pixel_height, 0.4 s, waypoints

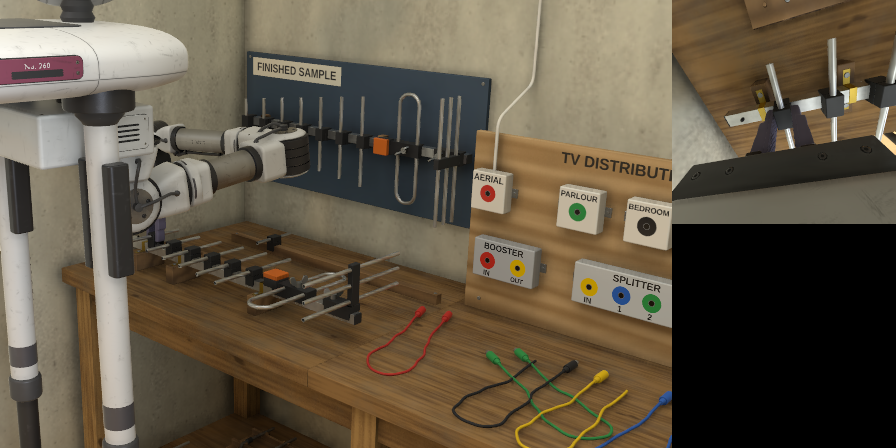R -391 582 1926, 0 100 0, 75 0 -66, 21. Base. Camera 665, 1 27 96, 100 -3 0

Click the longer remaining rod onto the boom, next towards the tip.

R155242064500500500479 B500500500
